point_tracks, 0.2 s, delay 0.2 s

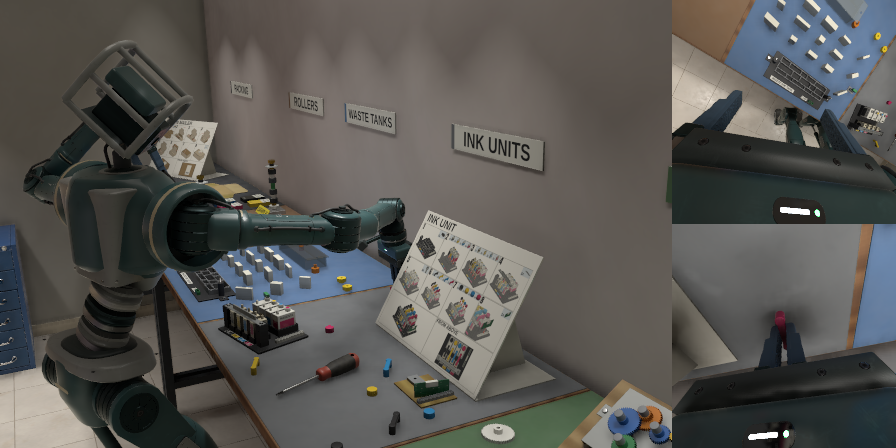R 165 161 1885, 14 94 31, -38 -24 89, 9. L -520 -146 2051, 38 85 35, 66 2 -75, 110. Base. Camera 703, -4 -96 -27
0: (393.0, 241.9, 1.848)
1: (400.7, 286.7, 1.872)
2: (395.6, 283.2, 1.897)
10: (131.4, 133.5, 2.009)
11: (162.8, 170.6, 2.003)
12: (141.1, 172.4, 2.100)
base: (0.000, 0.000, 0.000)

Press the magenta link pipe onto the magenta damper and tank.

0: (360.4, 225.0, 1.852)
1: (365.4, 270.6, 1.872)
2: (366.9, 268.0, 1.891)
10: (131.4, 133.4, 2.009)
11: (162.8, 170.6, 2.003)
12: (141.1, 172.3, 2.100)
